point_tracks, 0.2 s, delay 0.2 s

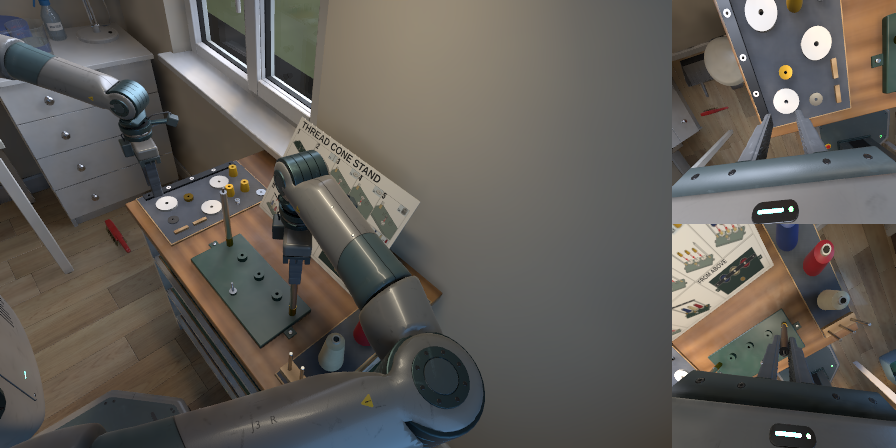R -84 102 750, -12 68 72, 4 73 -68, 15. L -503 -104 1008, -13 68 72, 58 64 -50, 43. Base. Camera 798, 13 -68 -72
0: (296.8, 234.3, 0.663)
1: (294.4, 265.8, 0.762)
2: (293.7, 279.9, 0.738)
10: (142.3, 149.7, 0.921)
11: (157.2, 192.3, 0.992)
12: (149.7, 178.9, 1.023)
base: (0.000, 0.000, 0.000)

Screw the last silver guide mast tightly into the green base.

0: (297.0, 234.7, 0.662)
1: (298.5, 271.3, 0.753)
2: (289.4, 274.8, 0.744)
10: (142.3, 149.7, 0.921)
11: (157.1, 192.3, 0.991)
12: (149.7, 178.9, 1.023)
